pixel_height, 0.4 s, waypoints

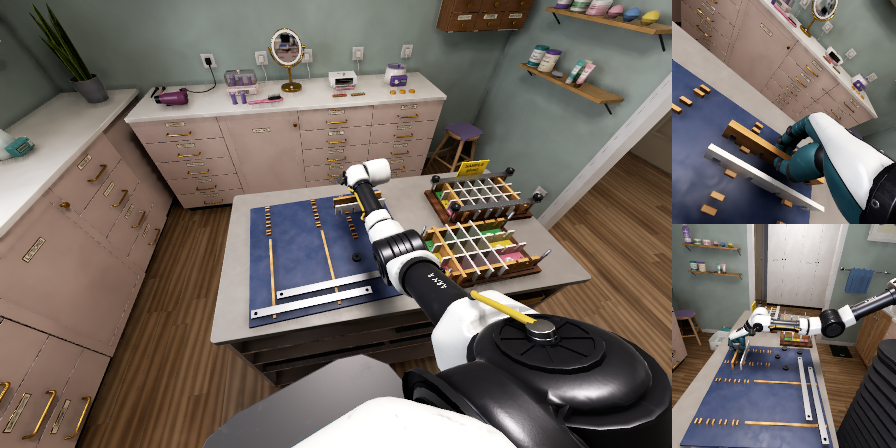R 81 623 698, 0 100 5, -22 -5 97, 5, tips 15 37 124, 24 57 126, 7 58 125, -10 40 60, -21 39 55. Base. Head -26 48. Camera 674, 0 75 66, 100 0 0

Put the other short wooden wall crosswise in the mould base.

R357191071499500500495t502515495i498491497m499494498r500500497l500500498 B500500500 E502500
